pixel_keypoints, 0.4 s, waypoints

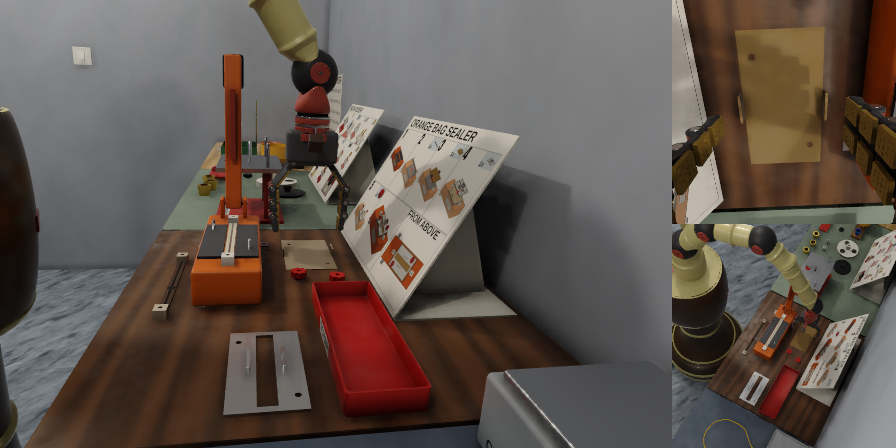R -54 1 891, -6 96 27, -98 -1 -18, 111. Base. Camera 312, 5 -96 -28

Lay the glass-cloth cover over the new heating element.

R473443514503532514437533514 B500500500
